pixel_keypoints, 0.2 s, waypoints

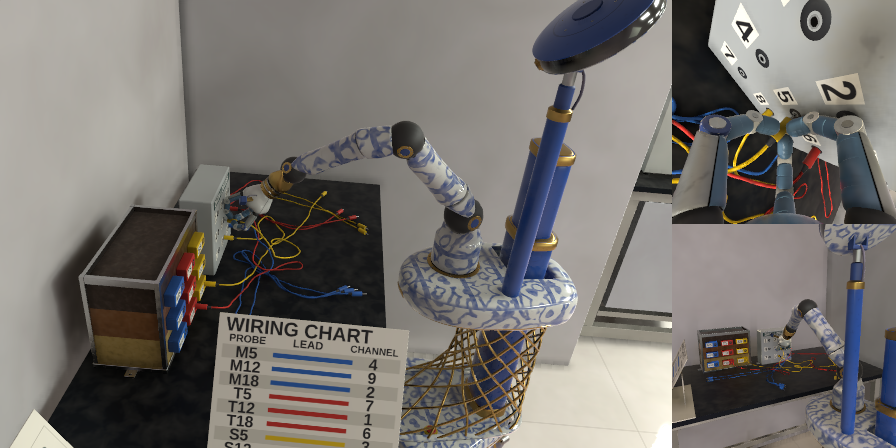R -305 -10 1722, -75 55 36, -30 -77 57, 10, tips 0 -14 132, 10 6 131, -12 8 132. Base. Camera 990, 7 -86 -50

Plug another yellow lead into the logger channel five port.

R424459500395498502394490498t500507496i497498499m508494494 B500500500
